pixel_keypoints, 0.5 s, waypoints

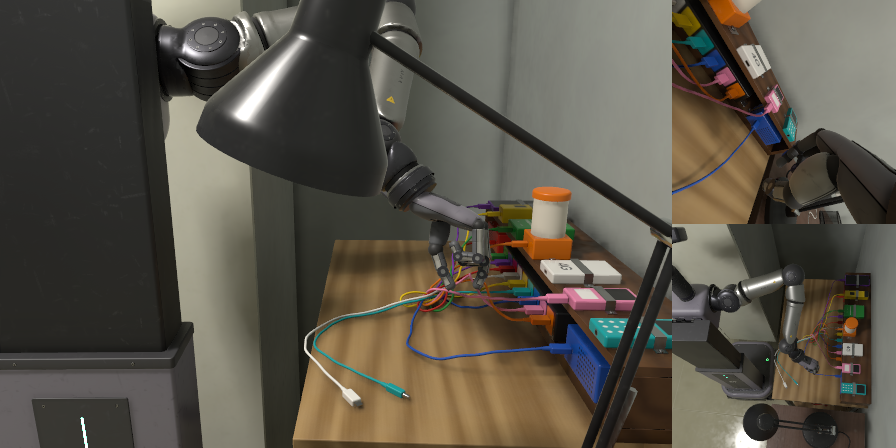R 157 70 682, 7 100 -5, 96 -8 -28, 10, tips 13 23 104, 13 56 106, 5 36 62, -8 34 55. Base. Camera 392, -1 -96 -28

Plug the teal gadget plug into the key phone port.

R550493515573634475595621512t500500500i500500499m500500500r500500500 B500500500
